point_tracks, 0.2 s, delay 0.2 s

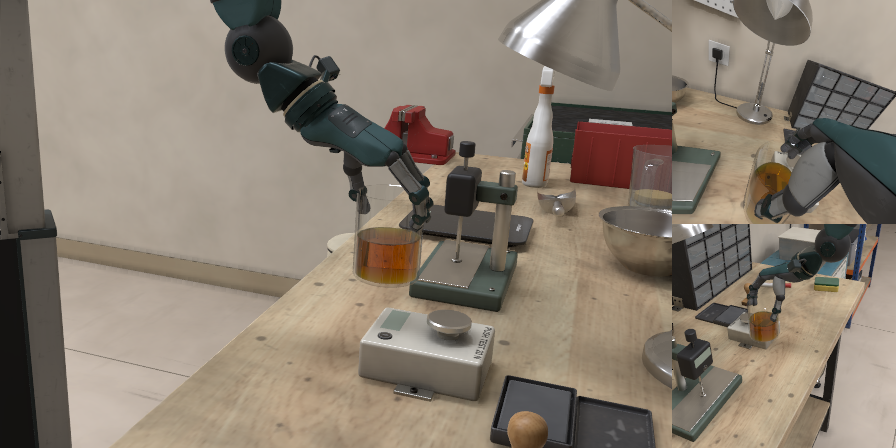R 65 -18 844, 29 82 49, 72 15 -67, 71, tips 15 3 125, 21 89 125, 3 89 125. Camera 1285, 4 -96 -29
0: (362.8, 116.3, 0.785)
1: (361.3, 202.8, 0.875)
2: (421.8, 213.6, 0.813)
3: (0.015, 0.003, 0.125)
4: (0.021, 0.089, 0.125)
5: (0.003, 0.089, 0.125)

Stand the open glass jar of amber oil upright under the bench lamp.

0: (430.6, 132.5, 0.816)
1: (425.0, 215.1, 0.901)
2: (479.8, 223.0, 0.853)
3: (0.018, 0.043, 0.118)
4: (0.020, 0.065, 0.123)
5: (0.004, 0.074, 0.123)
